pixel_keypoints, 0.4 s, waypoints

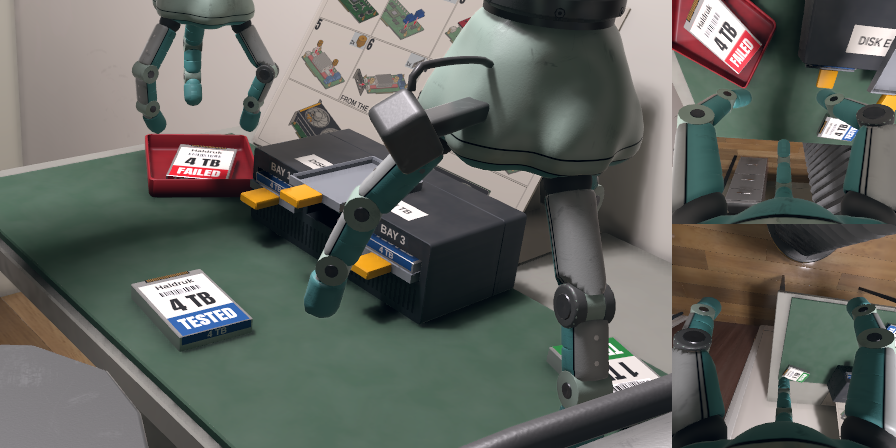R 74 47 462, -9 90 42, -31 -43 85, 142, tips 0 -82 147, 71 41 147, -71 41 147. L -133 -113 948, -9 90 43, 96 19 -19, 83, tips 0 49 146, 42 -25 146, -43 -25 147. Camera 448, 9 -90 -43

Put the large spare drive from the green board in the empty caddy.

R697283499741798499588531499 L356238353410450374295437348t500500500i500500500m501500500
